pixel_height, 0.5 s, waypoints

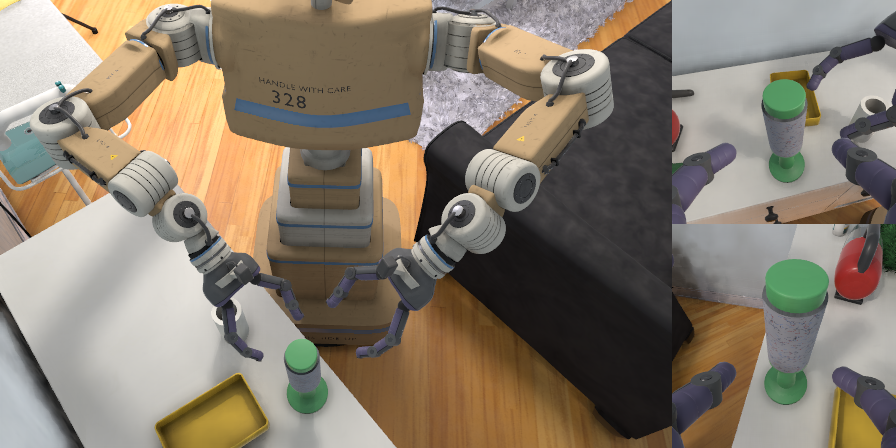R -93 820 306, 59 62 -53, -67 0 -74, 73, tips 0 -45 146, 0 45 147. L 23 757 295, -70 60 -38, -48 -1 88, 72, tips 0 44 146, 0 -44 147. Base. Camera 1000, 0 85 53, 100 0 0

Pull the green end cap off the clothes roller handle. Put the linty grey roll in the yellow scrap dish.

R296360154500499500467t500511498i500485498 L310348219499500500478t500488499i500517498 B500500500
